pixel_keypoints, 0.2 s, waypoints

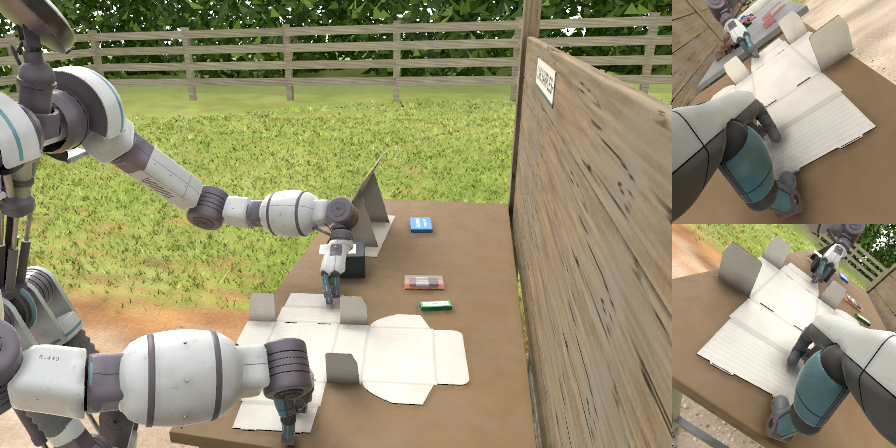R -81 396 1123, 4 92 39, 13 -40 91, 32, tips 25 21 134, 24 93 135, 9 54 93. L -9 215 1609, 3 96 29, 12 -29 95, 32, tips 24 -21 134, 24 -93 135, 9 -55 93. Base. Camera 758, -3 -94 -34

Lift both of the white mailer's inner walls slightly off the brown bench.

R454710498457792506460772494t499508497i499500500m500500500 L495548496497603491495611499t500493498i500500499m500500499 B501500500
